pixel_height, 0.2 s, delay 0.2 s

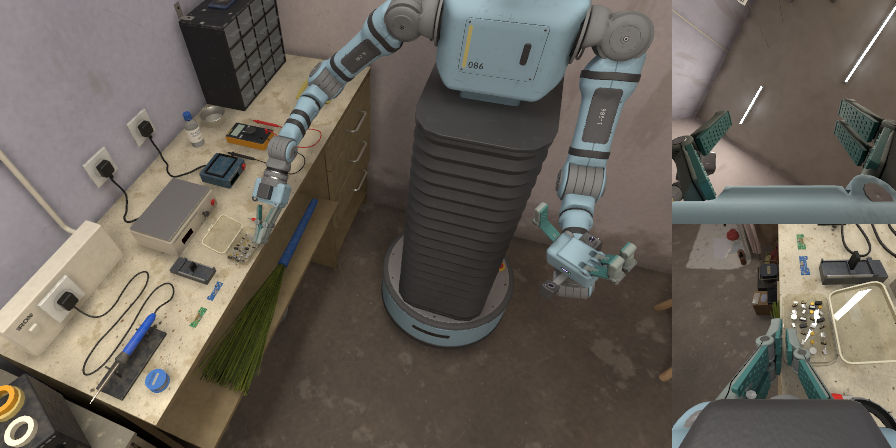R -252 871 678, -30 64 -70, -92 1 40, 4. L 338 537 408, -34 -93 -15, 60 -9 -80, 120. Camera 902, -5 77 63, 100 6 0

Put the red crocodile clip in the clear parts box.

R259236032500500500520 L579228366
